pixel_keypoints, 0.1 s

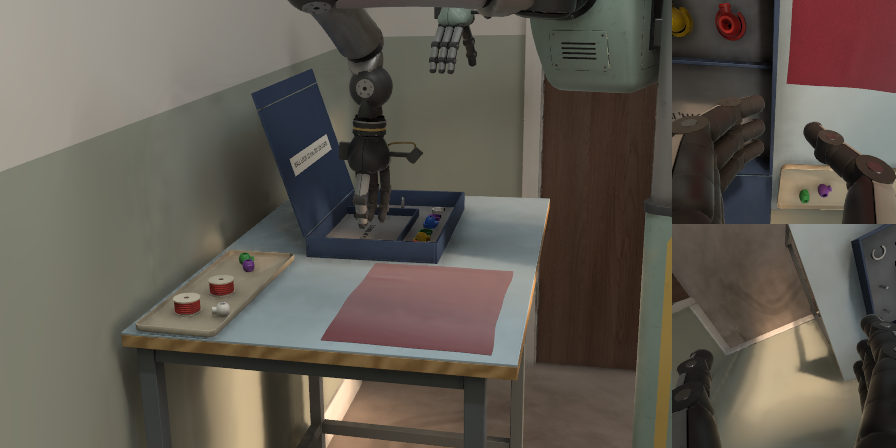R 283 -375 2101, 4 96 28, -58 24 -78, 126, tips 0 -75 145, 23 74 147, 0 74 147, -23 74 147. L 56 -16 1646, -2 97 26, -27 24 -93, 35, tips 0 27 145, 23 -26 147, 0 -25 147, -23 -26 146. Base. Camera 535, -4 -96 -28

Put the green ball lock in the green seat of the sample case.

R620181500i500500500m500500500r500500500 L497396487492500486501487489t500500500i500500500m500500500r500500500 B500500500
